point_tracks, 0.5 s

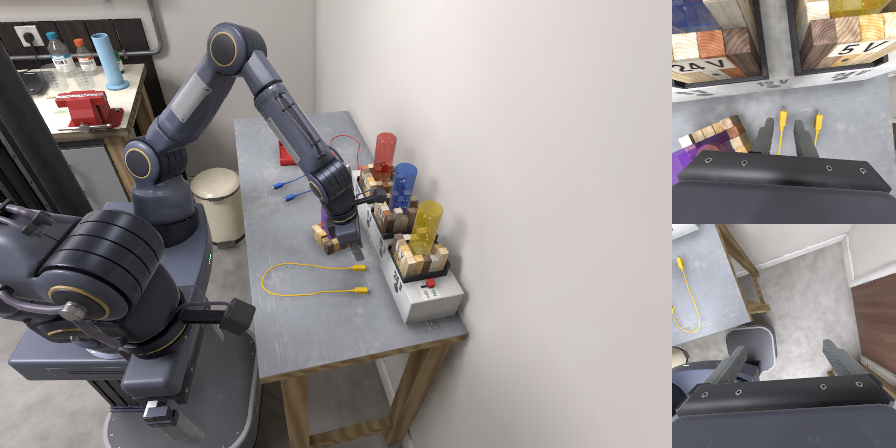R -161 190 459, 10 71 70, 3 70 -71, 110. L 54 63 915, 30 68 67, 3 69 -72, 28. Base. Camera 754, 4 -72 -70
0: (160.5, 329.0, 0.376)
1: (213.3, 331.4, 0.506)
2: (189.0, 439.1, 0.413)
10: (343.5, 214.5, 0.834)
11: (358.3, 256.7, 0.897)
12: (356.7, 241.8, 0.932)
base: (0.000, 0.000, 0.000)

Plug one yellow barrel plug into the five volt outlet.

0: (160.8, 328.1, 0.376)
1: (213.4, 330.8, 0.506)
2: (189.1, 438.2, 0.414)
10: (343.9, 218.8, 0.842)
11: (358.9, 260.2, 0.904)
12: (357.4, 245.3, 0.939)
